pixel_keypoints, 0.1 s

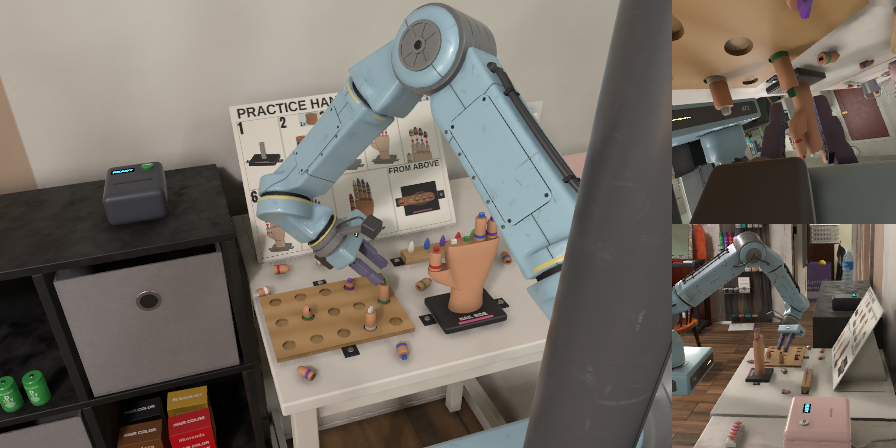R 64 84 908, 73 62 28, 27 -64 72, 28. Base. Camera 608, -3 -86 -51

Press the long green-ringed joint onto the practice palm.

R499492487533589504546558497 B500500500
